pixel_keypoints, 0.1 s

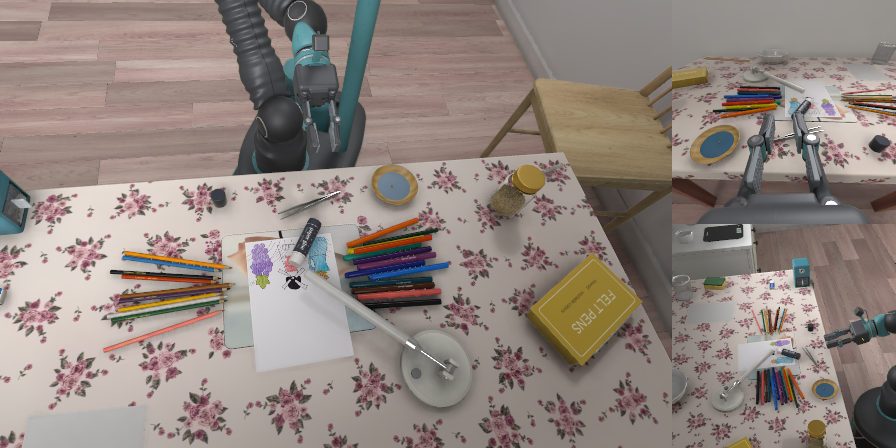R -19 -139 650, 16 96 -22, -97 10 -23, 24. Camera 616, 12 -45 -89

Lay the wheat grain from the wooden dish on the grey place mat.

R498282488522379517497384518
